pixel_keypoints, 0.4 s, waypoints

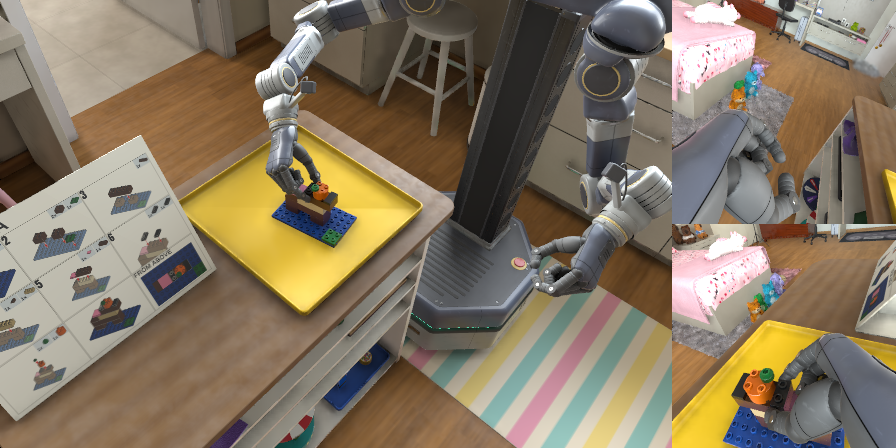R -51 -70 1139, 59 75 31, -52 64 -56, 16, tips 15 26 125, 15 69 126, 6 43 74, -10 40 66, -21 39 59. L 323 83 922, -83 28 49, 13 -75 64, 4, tips 17 -33 106, 18 -61 108, 7 -43 74, -10 -41 66, -22 -40 59. Base. Camera 916, 3 -64 -77

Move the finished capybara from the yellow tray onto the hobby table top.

R438380498477443495472452503t502524492i503476492m500500495r500500495l501500497 L766547500690566498691579502t500500500i501500499m500500500r500500500l501500500 B500499500
